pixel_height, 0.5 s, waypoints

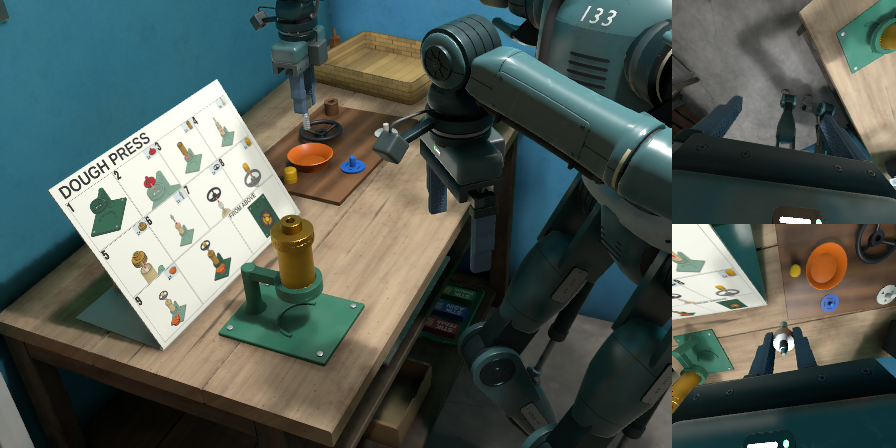R -97 560 1210, -1 100 1, 41 0 91, 25. L 99 492 700, 0 100 0, -27 0 96, 110. Base. Camera 767, -4 56 83, 100 8 0

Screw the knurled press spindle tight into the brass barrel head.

R296124238500427500475 L457229275
